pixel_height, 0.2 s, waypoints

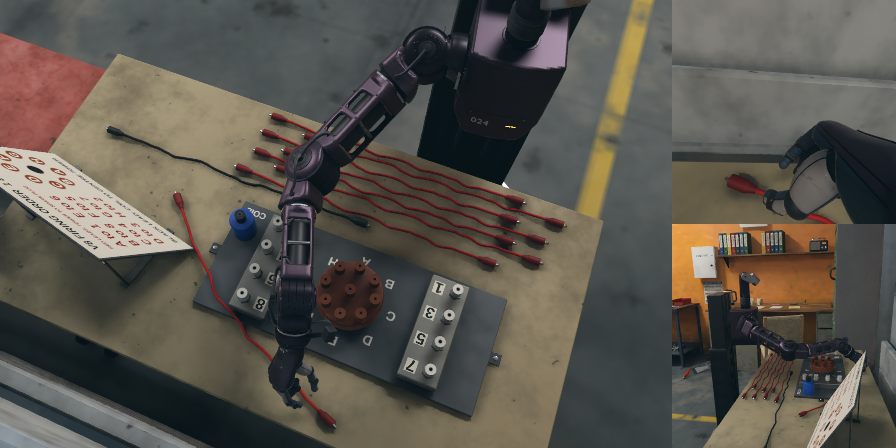R -62 1121 162, 42 82 -40, -69 0 -72, 16, tips 12 19 104, 12 59 105, 6 36 62, -8 34 55, -18 33 50. Base. Camera 1178, 0 91 41, 100 1 0

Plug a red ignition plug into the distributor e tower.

R305394058500500500501t500499500i500500500m500500499r500500500l500500500 B500500500
